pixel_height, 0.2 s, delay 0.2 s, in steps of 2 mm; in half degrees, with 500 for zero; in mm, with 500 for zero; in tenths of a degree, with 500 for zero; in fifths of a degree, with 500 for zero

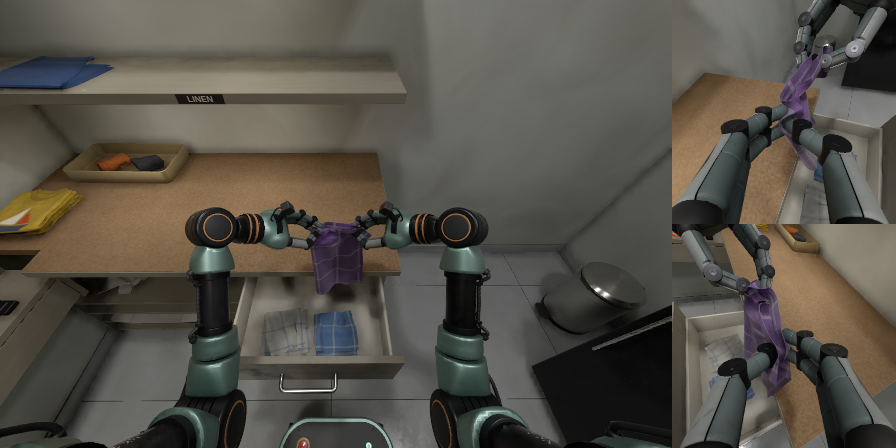R 51 461 394, -73 53 43, 35 -26 90, 0, tips 0 -6 146, 12 4 147, -12 4 148. L -49 460 394, 72 53 44, 36 26 -90, 0, tips 0 6 146, 12 -4 147, -12 -3 146. Base. Head 0 48. Camera 1465, 0 74 67, 100 0 0

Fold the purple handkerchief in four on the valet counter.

R356223498500500497500t500528483i500478488m500476487 L315223498500499503500t500487494i500512495m500508496 B500500500
